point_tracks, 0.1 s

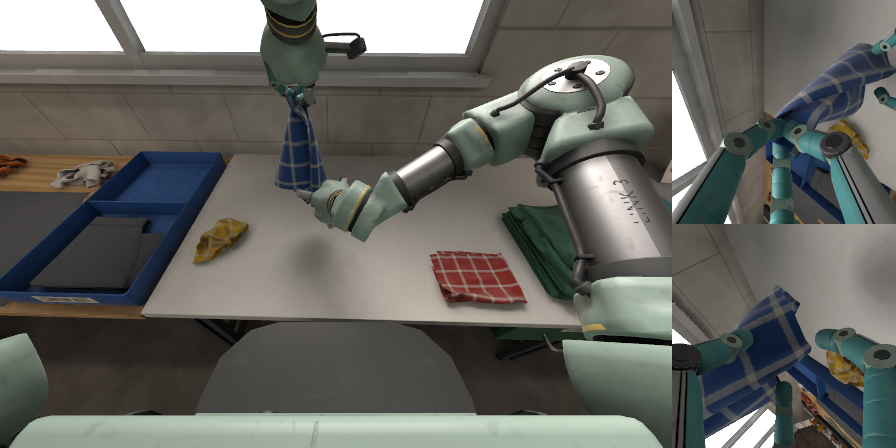R -39 -65 565, -33 -19 92, -68 73 -9, 65, tips 0 -41 147, 35 21 146, -35 20 147. L -73 -247 426, -12 2 99, 55 84 5, 0, tips 0 6 148, 7 -1 149, -8 -7 149. Base. Head 0 49. Camera 1429, 0 -66 -75
0: (335.1, 202.5, 0.454)
1: (330.8, 185.3, 0.569)
2: (307.8, 209.6, 0.561)
3: (0.000, -0.041, 0.147)
4: (0.035, 0.021, 0.146)
5: (-0.035, 0.020, 0.147)
10: (292.8, 41.7, 0.307)
11: (299.7, 98.0, 0.427)
12: (293.9, 88.9, 0.426)
13: (0.000, 0.006, 0.148)
14: (0.007, -0.001, 0.149)
15: (-0.008, -0.007, 0.149)
base: (0.000, 0.000, 0.000)
head: (0.000, 0.849)

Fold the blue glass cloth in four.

0: (333.6, 202.2, 0.462)
1: (329.7, 185.3, 0.577)
2: (306.9, 209.4, 0.569)
5: (-0.036, 0.021, 0.147)
10: (292.9, 41.6, 0.307)
11: (304.7, 105.7, 0.428)
12: (288.9, 81.0, 0.425)
13: (0.000, -0.018, 0.132)
14: (-0.026, 0.015, 0.122)
15: (0.024, 0.014, 0.123)
